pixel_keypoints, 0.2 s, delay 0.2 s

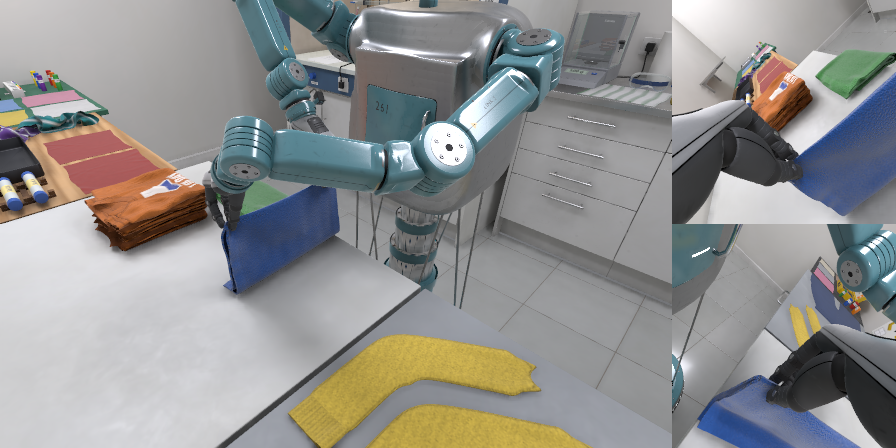R -21 -98 848, 1 84 54, 65 41 -64, 1, tips 14 36 125, 22 52 126, 4 51 126. L -198 -8 708, -9 78 62, 68 50 -53, 0, tips 16 -36 126, 21 -51 126, 4 -50 126. Base. Camera 1364, 0 -84 -54

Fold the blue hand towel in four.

R498379499497455497501458502t502516495i499491497m500497498 L400443492404525501400518496t501481494i499509496m500504498 B500500500
